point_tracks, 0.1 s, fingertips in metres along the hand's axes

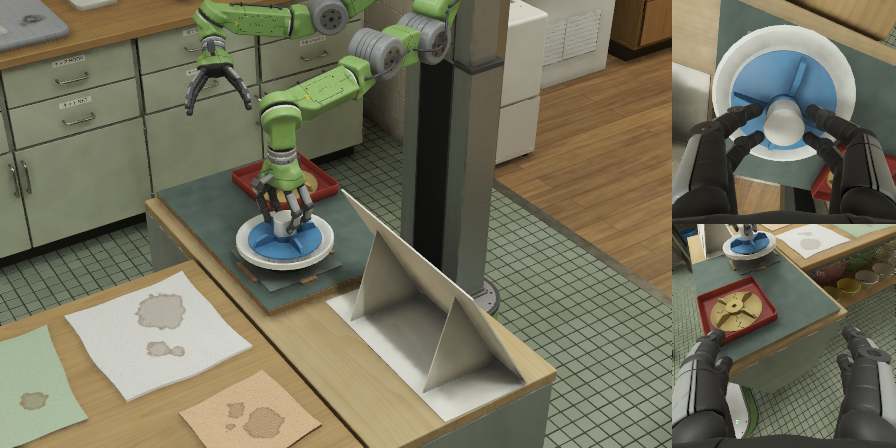R -293 -298 2622, 11 93 -34, -99 10 -5, 126, tips 18 -74 147, 18 74 147, -18 74 147, -18 -74 147. L -110 -11 2237, 1 83 56, -76 -36 54, 47, tips 18 32 147, 18 -32 146, -18 -31 146, -18 32 146. Base. Camera 1353, 0 -83 -55
0: (213.9, 61.3, 2.663)
1: (246.6, 100.8, 2.626)
2: (188.1, 106.4, 2.618)
3 thumb: (0.018, -0.074, 0.147)
4 index: (0.018, 0.074, 0.147)
5 middle: (-0.018, 0.074, 0.147)
6 ring: (-0.018, -0.074, 0.147)
10: (281.6, 169.2, 2.171)
11: (272.0, 212.1, 2.255)
12: (295.3, 223.3, 2.219)
13 thumb: (0.018, 0.032, 0.147)
14 index: (0.018, -0.032, 0.146)
15 middle: (-0.018, -0.031, 0.146)
16 ring: (-0.018, 0.032, 0.146)
base: (0.000, 0.000, 0.000)

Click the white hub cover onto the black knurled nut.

0: (213.8, 61.4, 2.663)
1: (246.5, 101.0, 2.626)
2: (187.9, 106.5, 2.618)
10: (282.1, 160.7, 2.161)
11: (267.9, 203.0, 2.250)
12: (298.8, 217.4, 2.203)
13 thumb: (0.018, 0.043, 0.146)
14 index: (0.018, -0.043, 0.146)
15 middle: (-0.018, -0.043, 0.146)
16 ring: (-0.018, 0.043, 0.146)
